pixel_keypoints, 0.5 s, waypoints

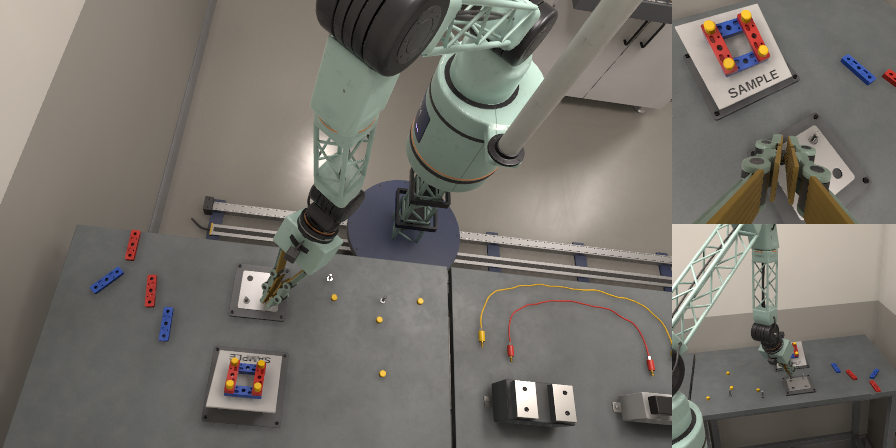R -157 176 1184, -47 69 54, -72 -66 22, 6. Base. Camera 1226, 12 -42 -90

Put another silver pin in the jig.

R456561508437612508432604507
